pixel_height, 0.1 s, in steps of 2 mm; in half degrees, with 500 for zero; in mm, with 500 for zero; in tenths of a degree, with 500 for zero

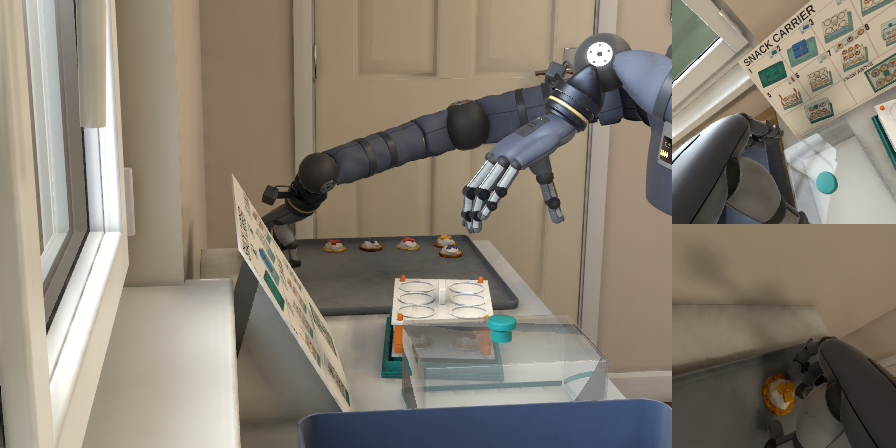R -118 619 2011, 0 100 0, -72 0 70, 35, tips 15 12 111, 15 81 112, 6 43 75, -9 40 66, -21 39 60. L 226 359 1381, 0 100 0, 97 0 22, 96, tips 15 12 123, 21 -106 124, 4 -106 125, -13 -107 122, -28 -104 102. Base. Camera 1411, 0 26 97, 100 0 0

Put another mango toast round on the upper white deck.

R272267395500500500501t500500500i500500500m500501500r500500500l500501499 L513216526 B500500500
